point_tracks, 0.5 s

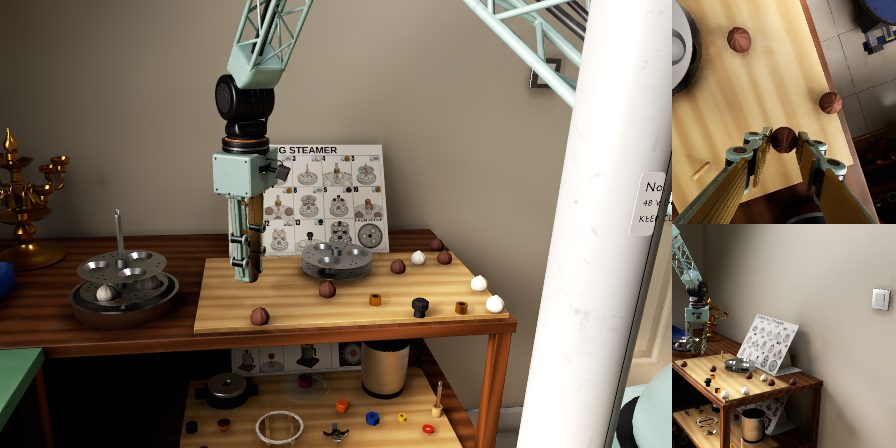R -179 85 1130, -3 95 32, -34 30 -89, 36. Camera 546, 3 -95 -32
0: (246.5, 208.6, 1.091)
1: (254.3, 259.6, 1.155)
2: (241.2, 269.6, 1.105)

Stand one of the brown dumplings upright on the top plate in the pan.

0: (213.6, 165.2, 1.059)
1: (222.7, 220.5, 1.120)
2: (209.3, 228.1, 1.075)
